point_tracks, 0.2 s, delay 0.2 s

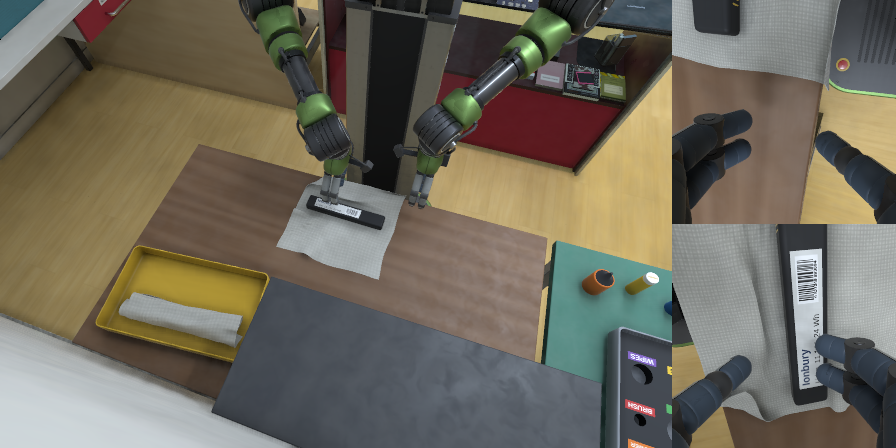R 1 -85 1012, -3 61 79, -34 74 -59, 45, tips 0 -32 145, 12 30 146, -12 30 146. L 208 -73 999, -7 71 70, 33 -64 69, 45, tips 0 31 146, 12 -31 147, -12 -31 147. Base. Camera 902, -2 -48 -88
0: (336.8, 153.5, 0.917)
1: (339.5, 180.5, 1.031)
2: (330.9, 198.3, 0.993)
3: (0.000, -0.032, 0.145)
4: (0.012, 0.030, 0.146)
5: (-0.012, 0.030, 0.146)
10: (430.0, 153.4, 0.915)
11: (420.9, 186.0, 1.021)
12: (416.1, 201.5, 0.976)
13: (0.000, 0.031, 0.146)
14: (0.012, -0.031, 0.147)
15: (-0.012, -0.031, 0.147)
base: (0.000, 0.000, 0.000)

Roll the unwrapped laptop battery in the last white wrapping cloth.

0: (330.5, 138.5, 0.946)
1: (332.1, 170.4, 1.054)
2: (323.3, 185.4, 1.011)
10: (415.8, 146.3, 0.936)
11: (407.6, 180.1, 1.040)
12: (402.5, 194.3, 0.994)
14: (0.012, -0.030, 0.147)
